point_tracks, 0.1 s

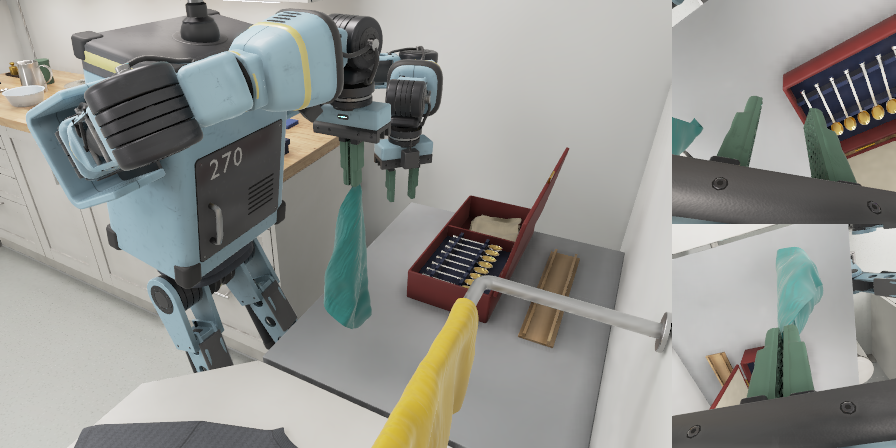R 27 -75 815, 4 86 50, -85 -24 47, 2. L 140 -65 1095, 2 86 51, 96 -16 23, 37. Base. Camera 750, -2 -86 -50
0: (350.0, 102.2, 0.754)
1: (357.7, 177.2, 0.810)
2: (345.7, 174.6, 0.820)
10: (402.9, 140.0, 1.034)
11: (412.4, 190.8, 1.101)
12: (387.8, 194.6, 1.088)
base: (0.000, 0.000, 0.000)

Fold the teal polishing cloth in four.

0: (352.9, 103.7, 0.752)
1: (359.6, 178.6, 0.808)
2: (348.6, 176.2, 0.818)
10: (404.8, 140.9, 1.032)
11: (414.0, 191.7, 1.100)
12: (389.4, 195.5, 1.086)
base: (-0.004, 0.000, 0.001)
